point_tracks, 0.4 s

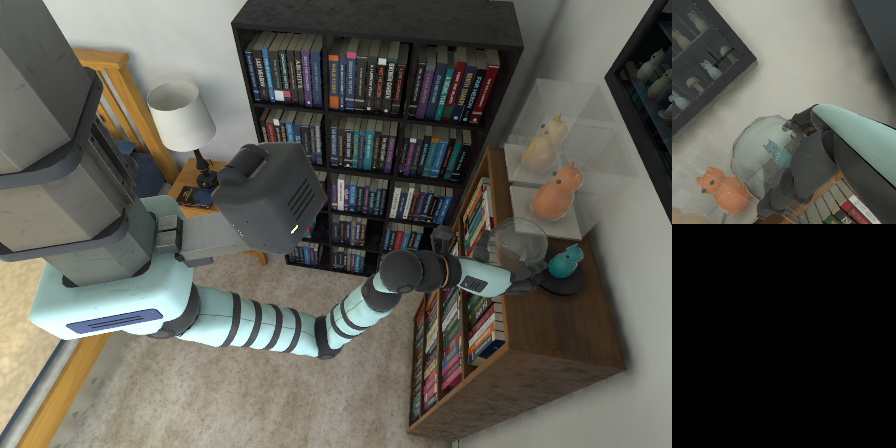R 340 53 698, 70 -41 58, 70 58 -43, 96, tips 15 -9 123, 26 104 125, 5 103 126, -16 101 122, -38 96 106. Base. Camera 2062, -1 -59 -80
0: (482.0, 281.9, 0.628)
1: (484.5, 232.9, 0.723)
2: (538.7, 269.4, 0.673)
3: (0.015, -0.009, 0.123)
4: (0.026, 0.104, 0.125)
5: (0.005, 0.103, 0.126)
6: (-0.016, 0.101, 0.122)
7: (-0.038, 0.096, 0.106)
base: (0.000, 0.000, 0.000)

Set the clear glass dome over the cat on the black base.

0: (539.3, 263.7, 0.599)
1: (537.2, 216.6, 0.690)
2: (591.0, 249.4, 0.647)
3: (0.016, 0.019, 0.126)
4: (0.028, 0.092, 0.128)
5: (0.004, 0.091, 0.127)
6: (-0.018, 0.094, 0.123)
7: (-0.039, 0.097, 0.105)
